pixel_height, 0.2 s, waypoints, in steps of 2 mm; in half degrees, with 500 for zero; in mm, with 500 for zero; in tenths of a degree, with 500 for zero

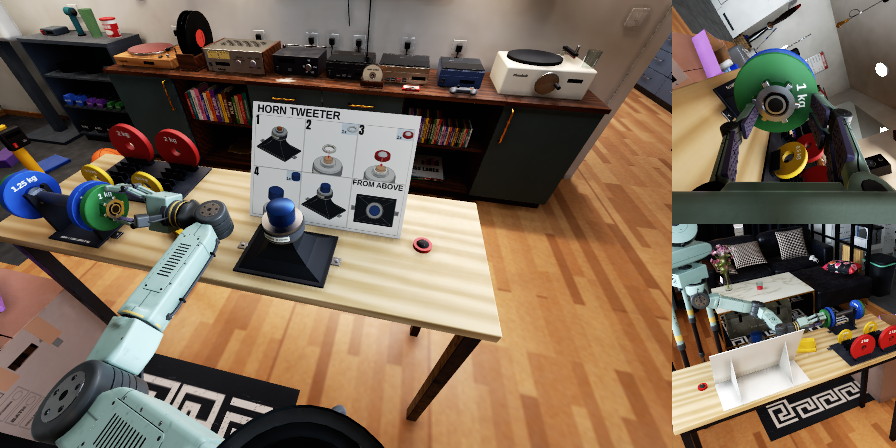R -510 441 521, -97 0 22, 10 -89 44, 66. Base. Camera 1349, 0 70 72, 100 0 0

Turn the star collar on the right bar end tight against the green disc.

R107203464500499500501 B500500500
